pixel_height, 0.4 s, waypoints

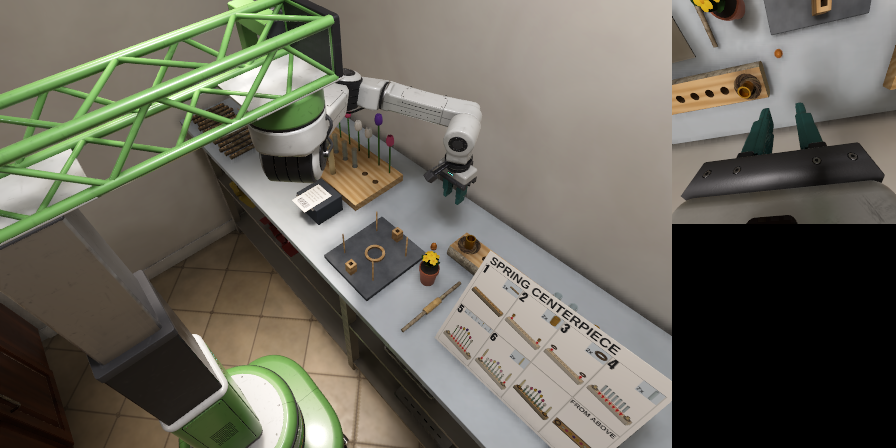R 274 850 810, 7 100 6, -61 0 79, 33. Base. Camera 1057, -6 76 65, 100 8 0

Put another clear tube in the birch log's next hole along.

R413168204500500501500 B500500500
